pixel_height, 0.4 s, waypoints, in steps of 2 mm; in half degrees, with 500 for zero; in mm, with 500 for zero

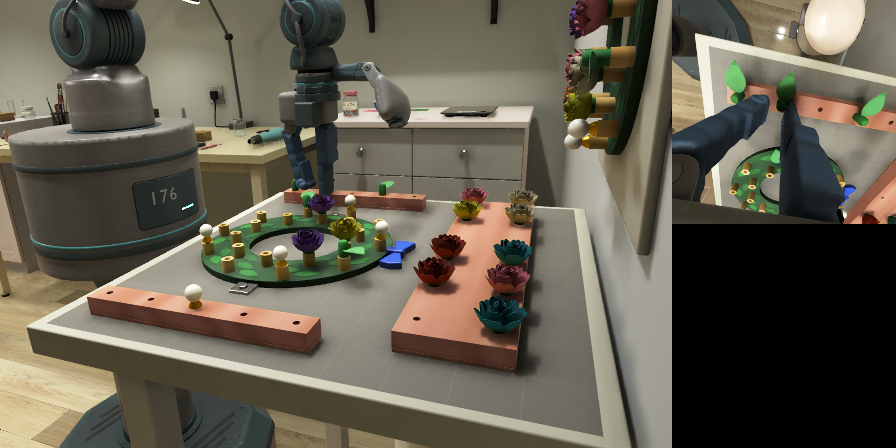R -30 192 791, 0 100 0, 89 0 -46, 20. Camera 1024, -2 31 95, 100 5 0

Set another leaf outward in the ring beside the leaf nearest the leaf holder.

R322186415500500500489
